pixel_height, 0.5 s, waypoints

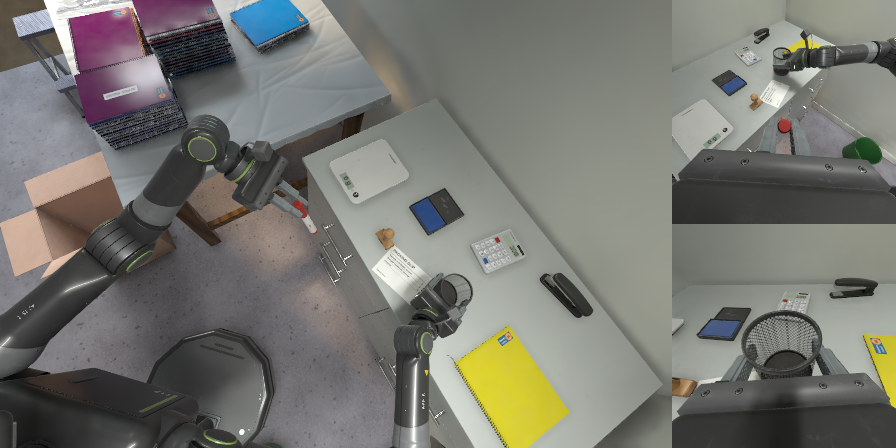R 358 788 105, 68 44 59, 65 0 -76, 79. L -34 582 242, 72 63 -30, -39 0 -92, 17. Camera 887, 7 94 34, 100 -7 0

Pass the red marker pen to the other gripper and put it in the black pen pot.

R385264111497459511487 L297206305500500500483
